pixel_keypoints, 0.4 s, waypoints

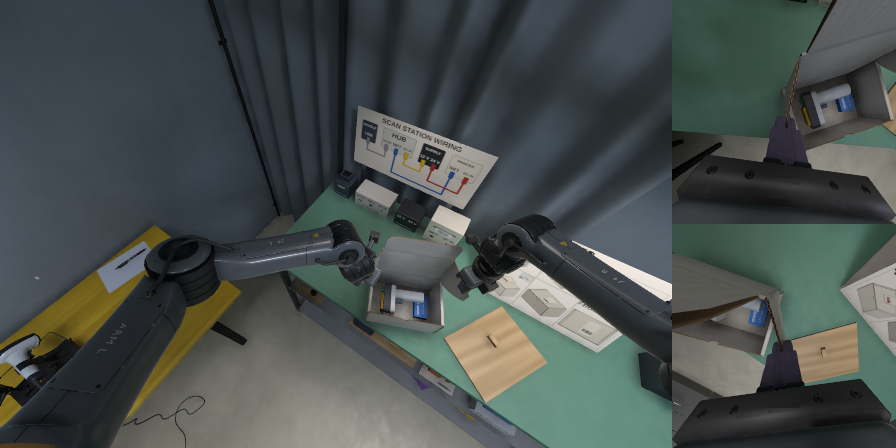R 375 185 741, 0 56 83, 95 -26 17, 2. L 93 147 767, 23 27 93, 79 52 -34, 2. Base. Camera 942, 0 -56 -83

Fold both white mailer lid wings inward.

R634570497613594501618595494 L546578480544579493540579485
